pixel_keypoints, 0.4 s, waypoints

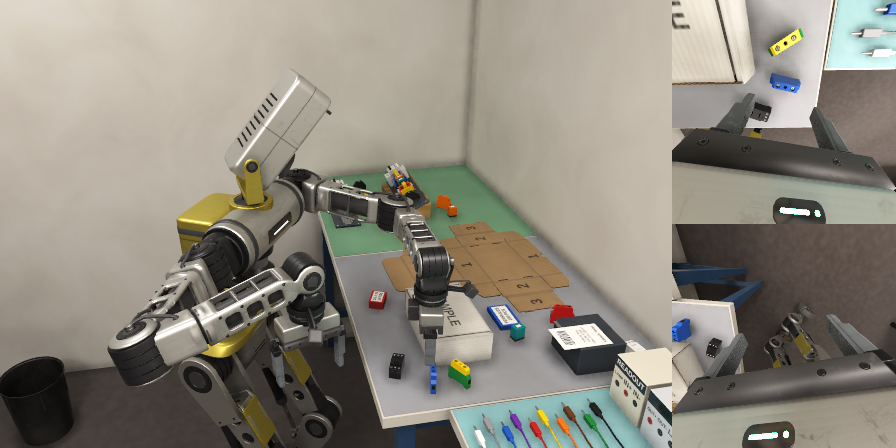R -48 272 1094, 4 90 44, -89 23 -39, 110. L 199 263 1247, 4 90 44, -9 44 -89, 78. Base. Camera 896, -4 -90 -44

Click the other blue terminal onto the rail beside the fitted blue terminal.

R470635500 L594663530593752530591707528 B500500500
